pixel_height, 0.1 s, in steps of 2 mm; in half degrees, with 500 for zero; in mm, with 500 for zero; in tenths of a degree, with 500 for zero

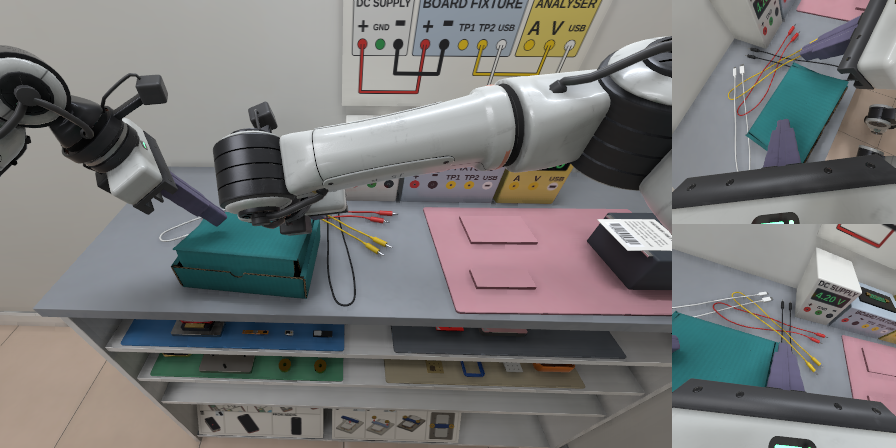R -32 324 400, 15 71 69, 98 -17 -3, 0. L -195 314 377, 36 87 33, 55 9 -83, 0. Base. Camera 1277, 0 66 75, 100 0 0

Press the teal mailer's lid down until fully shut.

R311211479494484500500 L211211481506483499500 B500500500
